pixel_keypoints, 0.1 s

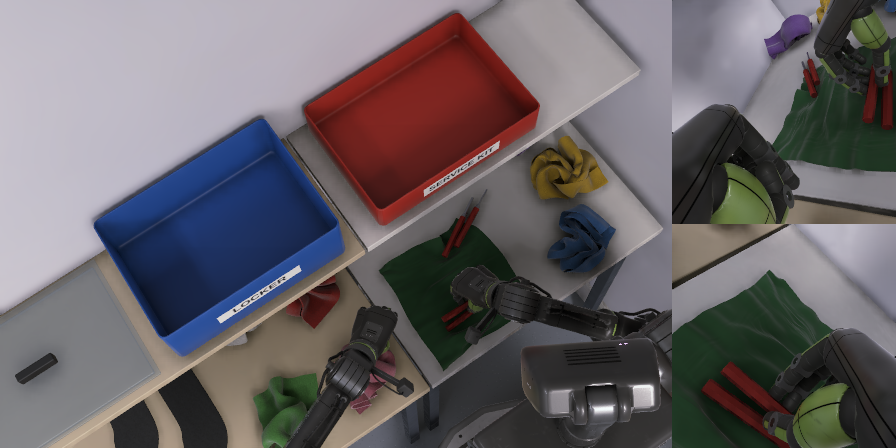R 271 164 1962, 6 40 92, -67 -66 33, 8, tips 15 35 125, 21 59 126, 4 57 125, -13 53 122, -28 54 109. L 105 211 1898, 18 13 97, -33 94 -7, 0, tips 21 -44 80, 17 -48 125, 7 -44 75, -10 -40 66, -22 -38 60. Base. Camera 1932, -10 -37 -92

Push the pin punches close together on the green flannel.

R632587500632621501625611499t500501500i500499500m500499500r500499500l500500500 L543653500t501500500i500499501m499501501r500500500l500500500 B500500500
